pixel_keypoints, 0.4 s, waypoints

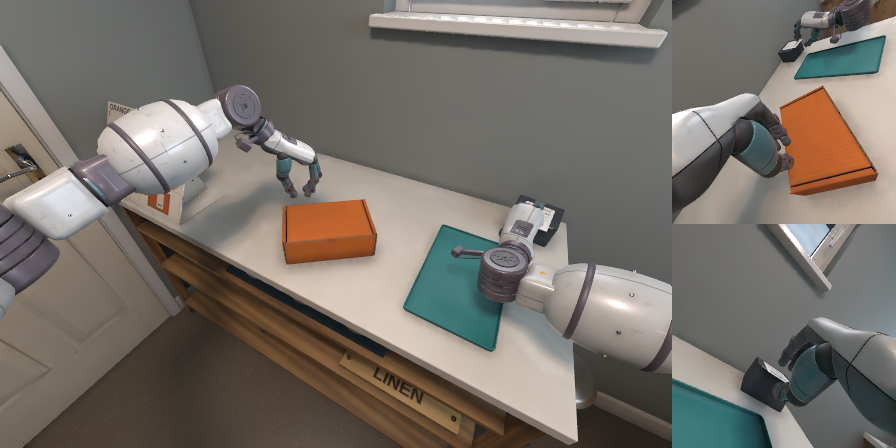R 482 5 728, 57 9 82, 38 -91 -17, 32, tips 21 32 153, 30 84 155, 6 84 154. L -96 -90 750, 0 74 67, -95 20 -23, 16, tips 21 -40 153, 30 -76 155, 6 -76 154. Base. Head -2 42. Camera 1464, 0 -75 -67

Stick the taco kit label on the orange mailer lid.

R685510525684520518693498515t500500500i500500500m500499500 L460387502458450503468447501t500500500i500500500m500500500 B500500500
